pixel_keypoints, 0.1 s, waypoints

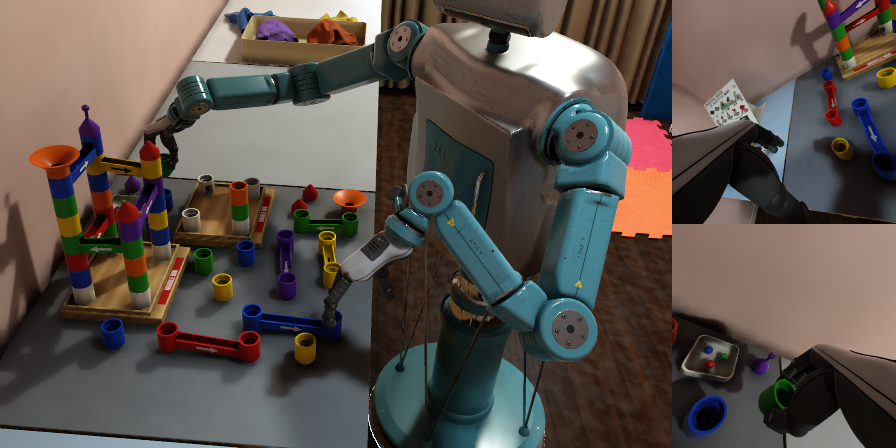R -413 -148 1656, -4 82 57, -84 -34 43, 32, tips 15 22 124, 21 69 125, 4 68 125. L 39 132 1127, -4 82 57, 86 -26 44, 96, tips 15 12 123, 21 -106 124, 4 -106 125. Base. Camera 1663, 4 -82 -57

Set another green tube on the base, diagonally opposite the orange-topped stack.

R339328488350401491337396486t501515497i499490498m500496499 L528531501552603501492636501 B500500500
